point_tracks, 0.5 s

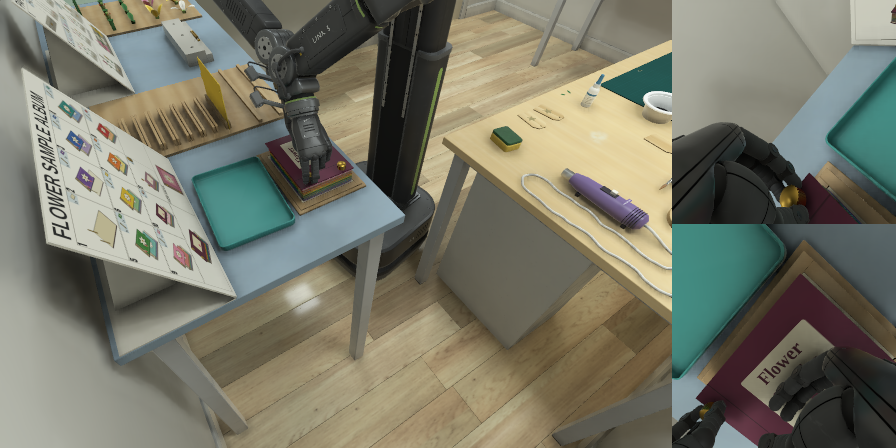R -59 -175 773, 48 79 -37, -12 48 87, 18, tips 13 24 105, 20 55 105, 5 55 105, -8 34 56, -18 33 50. L -57 -99 736, 0 64 77, -34 -72 60, 10, tips 14 -27 104, 20 -50 105, 5 -49 105, -9 -36 47, -18 -35 42. Base. Camera 1368, 1 -64 -77
0: (282.4, 101.9, 0.817)
1: (307.3, 133.8, 0.756)
2: (306.4, 146.1, 0.789)
3: (0.013, 0.024, 0.105)
4: (0.020, 0.055, 0.105)
5: (0.005, 0.055, 0.105)
6: (-0.008, 0.034, 0.056)
7: (-0.018, 0.033, 0.050)
10: (303.0, 122.9, 0.644)
11: (304.6, 169.1, 0.745)
12: (309.0, 178.7, 0.727)
13: (0.014, -0.027, 0.104)
14: (0.020, -0.050, 0.105)
15: (0.005, -0.049, 0.105)
16: (-0.009, -0.036, 0.047)
17: (-0.018, -0.035, 0.042)
base: (0.000, 0.000, 0.000)

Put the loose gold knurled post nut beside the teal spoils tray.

0: (282.3, 104.1, 0.822)
1: (307.1, 134.7, 0.757)
2: (306.2, 148.6, 0.795)
5: (0.005, 0.065, 0.106)
7: (-0.018, 0.033, 0.049)
10: (298.9, 124.4, 0.626)
11: (302.9, 173.0, 0.724)
12: (303.7, 179.9, 0.711)
13: (0.015, -0.034, 0.102)
14: (0.019, -0.046, 0.103)
15: (0.005, -0.046, 0.104)
17: (-0.018, -0.034, 0.043)
